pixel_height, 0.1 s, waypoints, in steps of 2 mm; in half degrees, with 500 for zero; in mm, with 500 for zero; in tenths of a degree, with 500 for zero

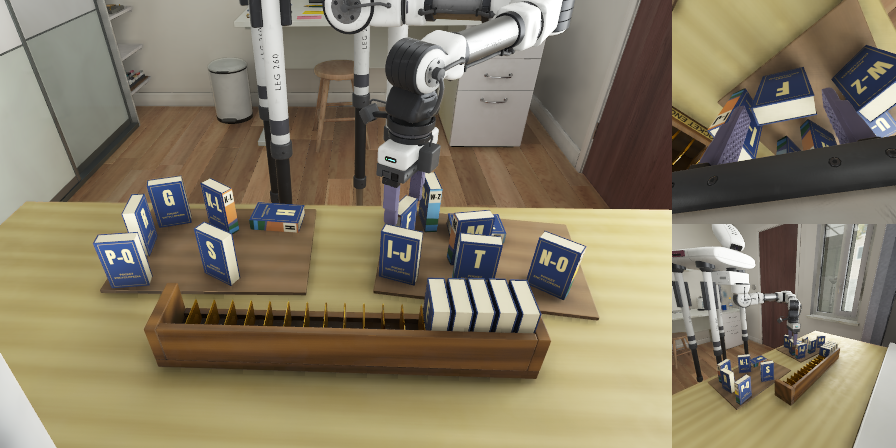R 103 417 626, -1 100 0, 57 1 82, 76. Base. Camera 1259, -1 59 81, 100 2 0

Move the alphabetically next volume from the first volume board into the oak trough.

R402209415501499499500 B500500500
